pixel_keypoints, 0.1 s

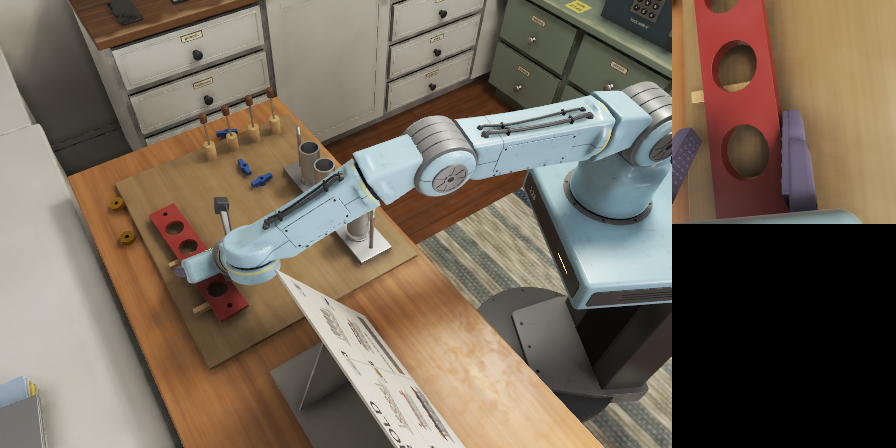R -232 62 1020, -51 7 86, 79 -35 50, 65. Camera 1703, -2 -65 -76

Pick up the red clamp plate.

R401545501358560500400534502
